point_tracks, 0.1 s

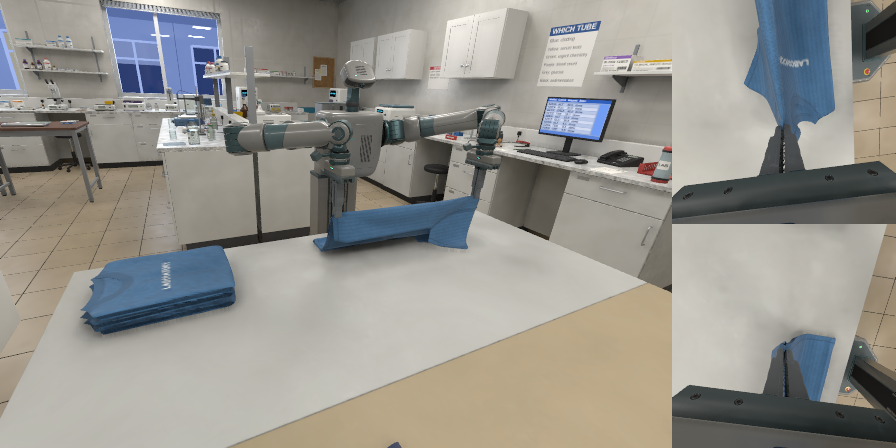R 4 -35 1071, -3 92 38, -42 -36 83, 4. L 566 -118 1325, -4 92 38, -42 -36 83, 3. Base. Camera 555, 4 -92 -38
0: (337.5, 176.7, 1.026)
1: (337.7, 213.6, 1.061)
2: (334.6, 211.2, 1.081)
10: (480.5, 164.8, 1.279)
11: (472.0, 193.2, 1.335)
12: (476.5, 194.9, 1.315)
base: (0.000, 0.000, 0.000)

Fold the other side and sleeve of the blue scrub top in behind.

0: (333.7, 165.5, 1.039)
1: (333.9, 202.3, 1.075)
2: (330.9, 200.1, 1.095)
10: (476.1, 155.9, 1.293)
11: (467.8, 184.4, 1.349)
12: (472.2, 185.9, 1.329)
